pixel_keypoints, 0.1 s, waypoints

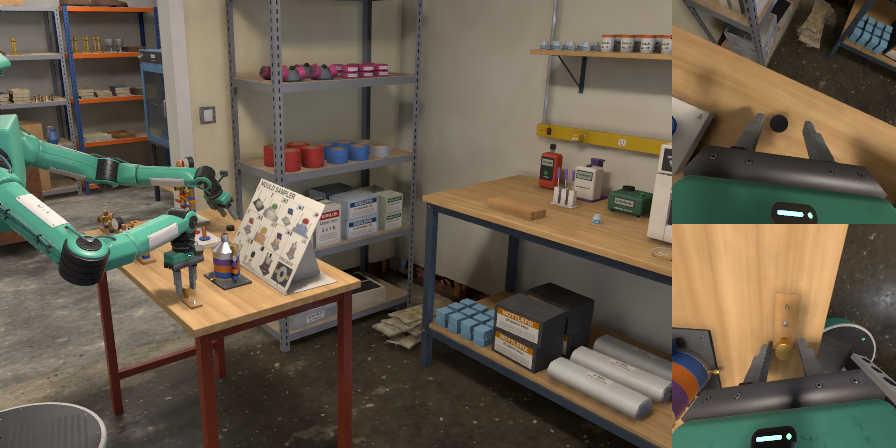R -448 189 1874, -1 95 30, -63 23 -75, 40. L -425 -35 2498, 33 67 66, 79 19 -59, 58. Base. Camera 788, 0 -95 -30

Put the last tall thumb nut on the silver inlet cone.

R348537500353591492348594508 L380454500400488500387483500 B500500500
